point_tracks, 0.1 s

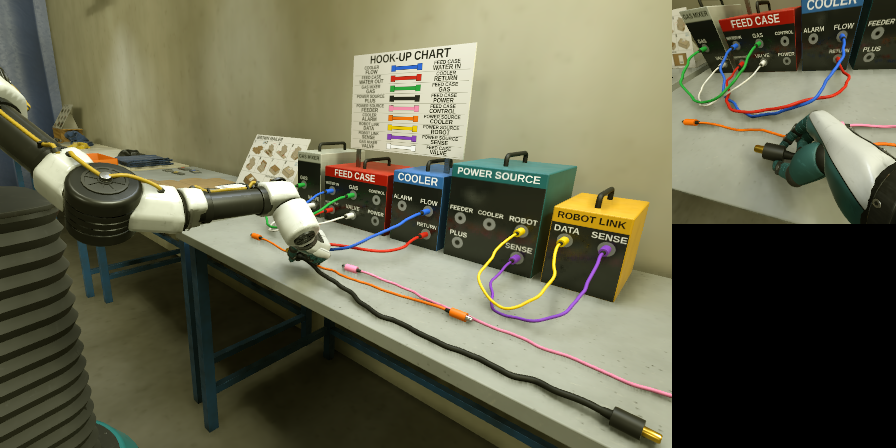R -93 79 936, -46 55 69, 76 -16 63, 8, tips 14 31 124, 16 64 125, 7 45 62, -10 43 56, -22 41 51. Base. Camera 377, 3 -96 -28
0: (318.4, 228.4, 0.853)
1: (292.4, 256.2, 0.927)
2: (301.8, 253.8, 0.945)
3: (0.014, 0.031, 0.124)
4: (0.016, 0.064, 0.125)
5: (0.007, 0.045, 0.062)
6: (-0.010, 0.043, 0.056)
7: (-0.022, 0.041, 0.051)
base: (0.000, 0.000, 0.000)

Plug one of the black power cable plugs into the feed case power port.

0: (300.7, 216.5, 0.889)
1: (279.7, 244.1, 0.968)
2: (286.5, 242.7, 0.980)
3: (0.019, 0.068, 0.107)
4: (0.022, 0.029, 0.108)
7: (-0.021, 0.041, 0.052)
